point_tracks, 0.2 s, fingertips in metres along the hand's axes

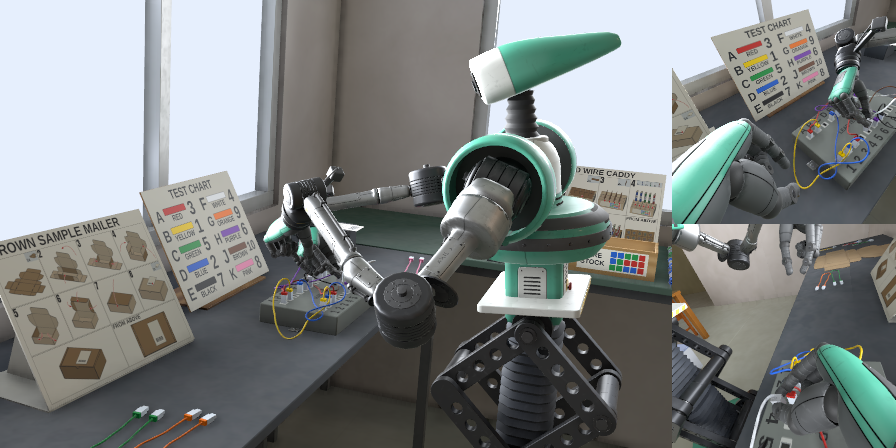R 4 114 1975, 66 73 -17, -41 17 -90, 0, tips 13 37 124, 16 55 125, 7 45 62, -10 43 56, -22 42 51. L -70 70 1730, 27 80 54, 73 20 -65, 9, tips 15 -30 124, 15 -64 125, 6 -44 74, -10 -40 66, -21 -39 59. Base. Camera 635, 6 -98 -21
0: (303.0, 234.1, 1.995)
1: (338.3, 270.8, 1.984)
2: (334.8, 272.7, 1.966)
3 thumb: (0.013, 0.037, 0.124)
4 index: (0.016, 0.055, 0.125)
5 middle: (0.007, 0.045, 0.062)
6 ring: (-0.010, 0.043, 0.056)
7 little: (-0.022, 0.042, 0.051)
10: (282.7, 209.9, 1.665)
11: (305.6, 258.6, 1.720)
12: (295.6, 255.5, 1.739)
13 thumb: (0.015, -0.030, 0.124)
14 index: (0.015, -0.064, 0.125)
15 middle: (0.006, -0.044, 0.074)
16 ring: (-0.010, -0.040, 0.066)
17 little: (-0.021, -0.039, 0.059)
base: (0.000, 0.000, 0.000)

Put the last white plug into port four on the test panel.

0: (302.7, 239.3, 1.998)
1: (337.8, 276.2, 1.987)
2: (334.3, 278.1, 1.970)
3 thumb: (0.018, 0.052, 0.119)
4 index: (0.018, 0.042, 0.120)
5 middle: (0.007, 0.044, 0.063)
10: (283.0, 209.8, 1.665)
11: (305.9, 258.5, 1.721)
12: (296.0, 255.3, 1.740)
15 middle: (0.006, -0.043, 0.074)
base: (0.000, 0.000, 0.001)
